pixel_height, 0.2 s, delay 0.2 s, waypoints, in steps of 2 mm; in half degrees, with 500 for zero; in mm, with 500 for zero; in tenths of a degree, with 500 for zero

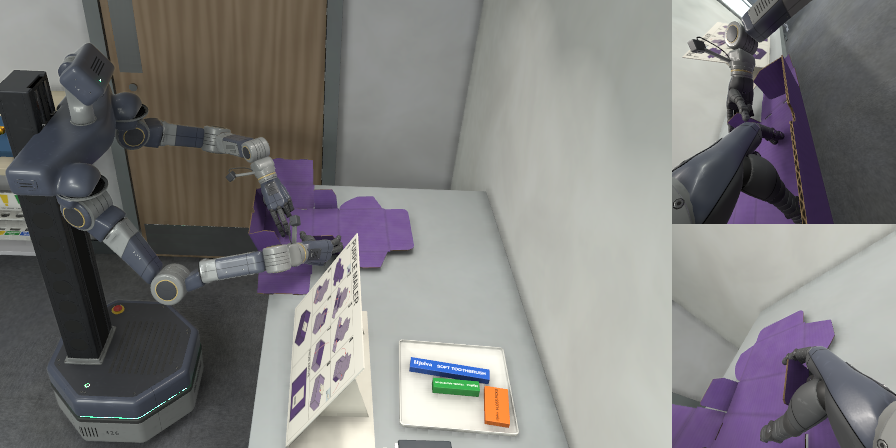R -3 1148 1473, -2 35 94, 98 17 -4, 91, tips 15 -5 125, 25 102 124, 7 100 125, -10 40 66, -21 39 59. L -128 1188 1596, 28 96 6, -32 3 95, 96, tips 15 16 121, 24 -107 124, 6 -107 125, -10 -40 66, -22 -40 59. Base. Camera 2001, 2 60 80, 100 -4 0

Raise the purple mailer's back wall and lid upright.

R306226443509509500485t500500500i498494502m500498500r499500500l499500500 L279223402503500502500t501501499i503493496m500502501r500500499l500500500 B500500500
